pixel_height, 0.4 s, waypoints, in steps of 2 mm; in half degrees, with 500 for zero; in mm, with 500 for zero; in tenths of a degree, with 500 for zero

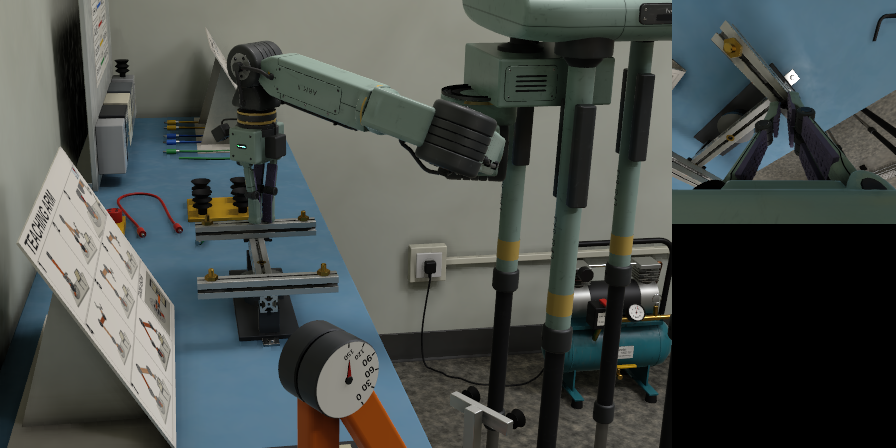R -126 489 1529, 0 100 0, 51 0 86, 9. Base. Camera 1452, 0 32 95, 100 -1 0

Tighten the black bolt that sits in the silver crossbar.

R254212482500611500491 B500500500
